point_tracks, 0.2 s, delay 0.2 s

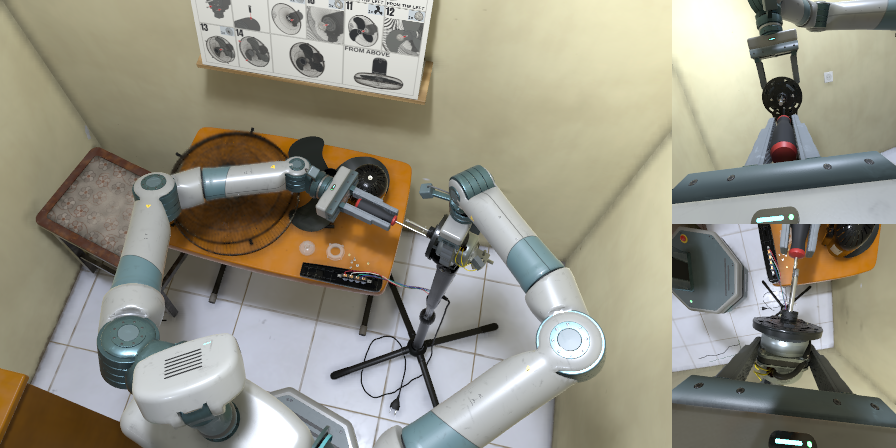R 268 47 1386, 5 45 89, 52 -78 36, 81. L 126 -13 1453, 87 43 -26, -50 80 -34, 30. Base. Camera 2259, -3 -44 -90
0: (460.9, 219.9, 1.279)
1: (443.5, 261.8, 1.368)
2: (463.5, 226.3, 1.404)
10: (344.2, 196.5, 1.484)
11: (383.3, 225.9, 1.444)
12: (393.1, 209.2, 1.461)
base: (0.000, 0.000, 0.000)

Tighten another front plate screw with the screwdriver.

0: (460.5, 219.7, 1.279)
1: (444.0, 259.7, 1.370)
2: (462.0, 227.7, 1.403)
10: (346.1, 198.5, 1.483)
11: (388.3, 225.7, 1.463)
12: (392.6, 212.4, 1.439)
base: (0.000, 0.000, -0.001)
